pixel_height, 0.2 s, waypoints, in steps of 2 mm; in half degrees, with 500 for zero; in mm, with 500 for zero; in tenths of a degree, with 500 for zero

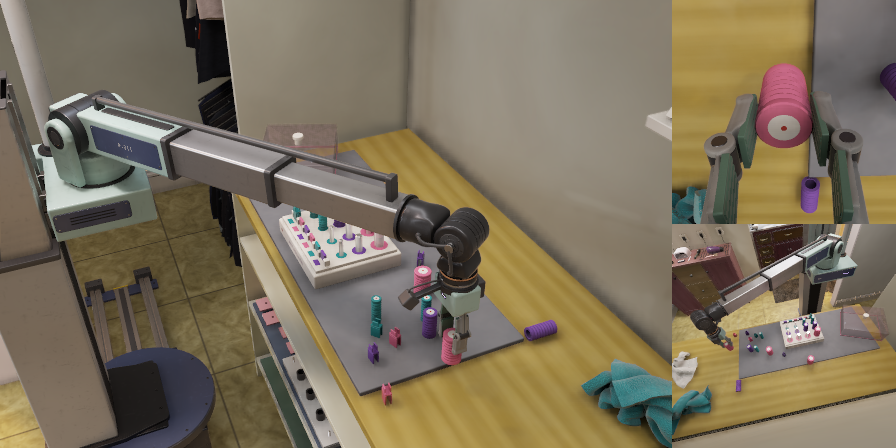R 183 881 905, 0 100 0, -37 0 93, 35. Base. Camera 1854, -2 57 82, 100 3 0

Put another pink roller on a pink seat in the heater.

R438305498500500500492 B500500500
